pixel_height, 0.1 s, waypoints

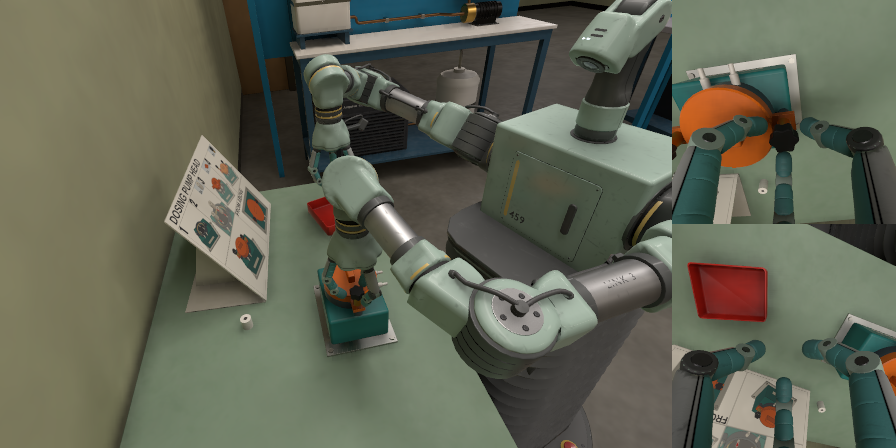R -36 459 796, 0 100 -1, 2 -1 -100, 43, tips 0 -30 146, 25 15 147, -25 15 147. L 4 524 479, 0 100 0, 54 0 -84, 38, tips 0 27 146, 24 -14 147, -23 -14 147. Base. Camera 669, -4 60 80, 100 7 0

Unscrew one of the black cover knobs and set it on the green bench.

R333177210500499500501t500500500i500500500m500500500 L356290146501571501499t500499500i500500500m500500500 B500501500
